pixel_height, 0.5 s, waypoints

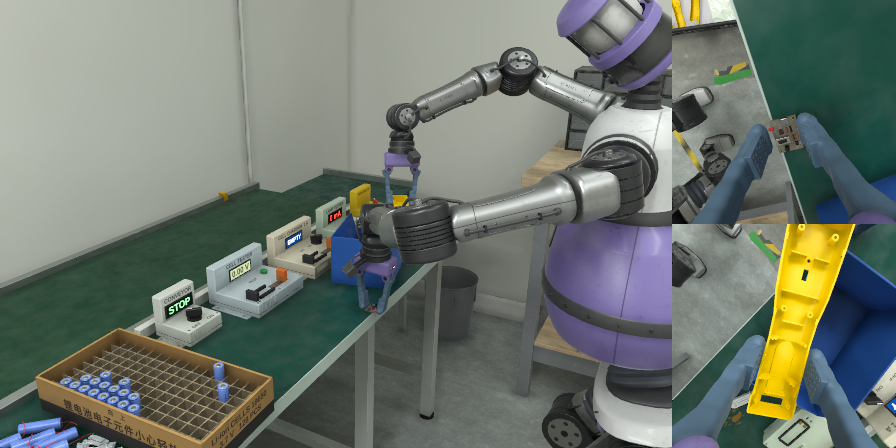R 160 476 1444, -1 98 -20, -100 -1 0, 36. L 78 650 1217, -4 100 2, -86 -4 51, 26. Camera 664, 0 35 94, 100 1 0

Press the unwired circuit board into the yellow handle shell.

R400200188500500500490 L372304011509500515499
